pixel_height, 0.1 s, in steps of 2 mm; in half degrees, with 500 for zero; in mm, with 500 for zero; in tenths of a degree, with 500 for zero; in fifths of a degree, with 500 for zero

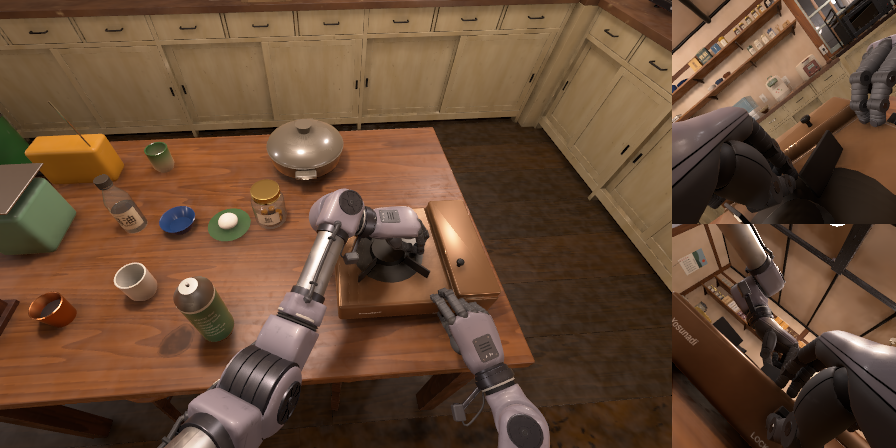R 215 629 281, -19 52 83, -30 -84 46, 28, tips 16 29 122, 23 73 125, 5 72 124, -11 40 63, -27 38 57. L 178 602 408, 50 87 4, -86 50 -6, 0, tips 15 -46 122, 21 -53 126, 5 -49 124, -12 -41 61, -27 -39 55. Base. Head 14 52. Camera 1406, 0 78 62, 100 0 0

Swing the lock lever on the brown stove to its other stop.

R440308388499500500484t503525491i498478494m500478492r500500497l500500498 L415249401500500500500t500502500i500504498m500500501r500499497l500499498 B500500500 E501500
